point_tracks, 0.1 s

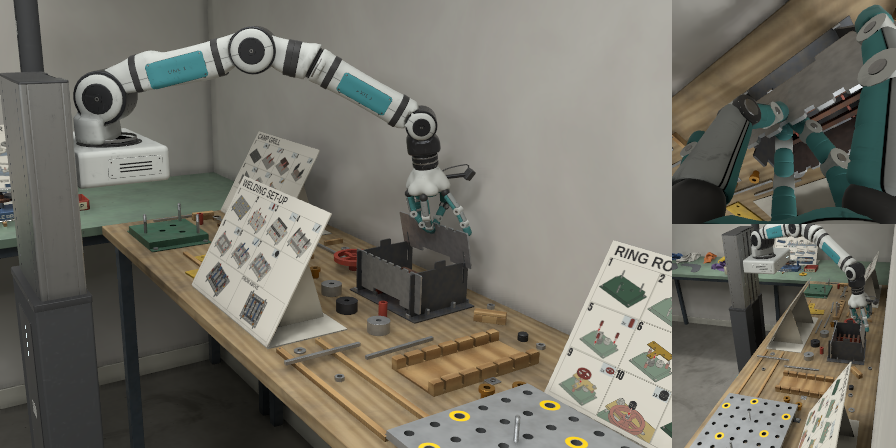R 229 5 1780, 14 92 35, -82 31 -48, 0, tips 0 -7 144, 89 -29 145, 6 7 146, -5 7 147, -89 -29 145. Base. Camera 654, 1 -96 -27
0: (426.1, 177.4, 1.738)
1: (434.5, 223.9, 1.785)
2: (428.1, 226.5, 1.776)
3: (0.000, -0.007, 0.144)
4: (0.089, -0.029, 0.145)
5: (0.006, 0.007, 0.146)
6: (-0.005, 0.007, 0.147)
7: (-0.089, -0.029, 0.145)
base: (0.000, 0.000, 0.000)

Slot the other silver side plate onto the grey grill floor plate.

0: (425.8, 178.9, 1.739)
1: (438.7, 223.4, 1.793)
2: (423.4, 229.8, 1.770)
3: (0.000, 0.022, 0.120)
5: (-0.013, -0.018, 0.122)
6: (0.014, -0.018, 0.122)
